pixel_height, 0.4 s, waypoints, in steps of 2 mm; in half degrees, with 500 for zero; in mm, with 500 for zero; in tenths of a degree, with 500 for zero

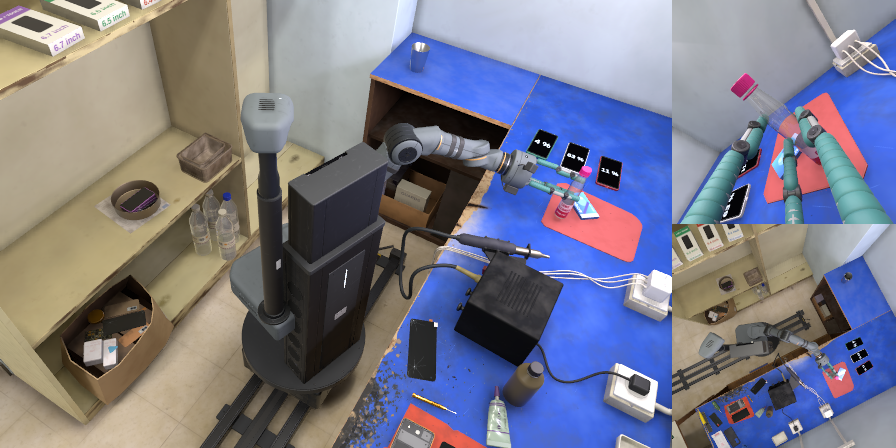R 746 961 1031, 94 14 -30, -31 1 -95, 49. Base. Camera 1835, 5 74 67, 100 -7 0

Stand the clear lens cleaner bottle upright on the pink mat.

R573190435500500500492 B500500500
